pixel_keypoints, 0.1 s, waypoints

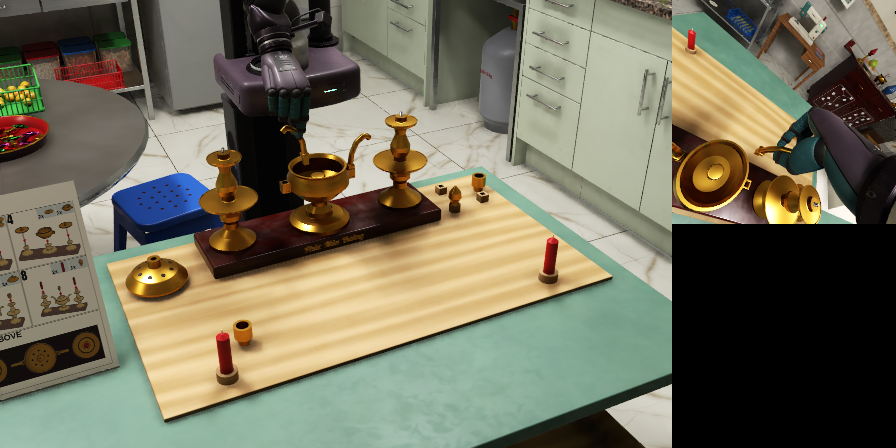R -70 -166 1384, 0 89 45, 37 42 -83, 0, tips 16 36 125, 17 56 126, 7 45 63, -10 43 56, -22 42 51. Base. Camera 809, -3 -86 -50

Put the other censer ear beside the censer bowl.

R440277529440370529443378526t503515495i501485495m500499501r500499500l501499501 B500500500
